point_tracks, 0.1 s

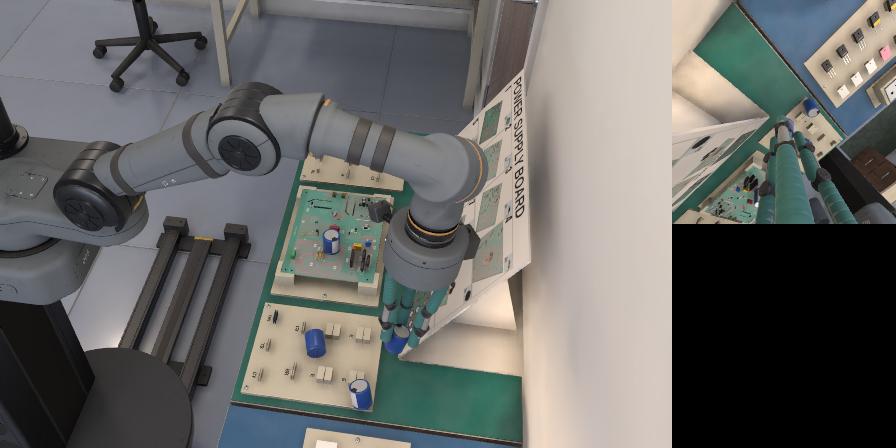R 93 150 1042, -12 72 69, -17 67 -73, 29. Base. Camera 1775, 0 -68 -73
0: (416.7, 271.6, 0.960)
1: (402.1, 315.2, 1.060)
2: (398.5, 342.1, 1.024)
base: (0.000, 0.000, 0.000)

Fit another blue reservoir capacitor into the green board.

0: (413.8, 263.3, 0.960)
1: (400.8, 309.3, 1.059)
2: (392.6, 332.0, 1.027)
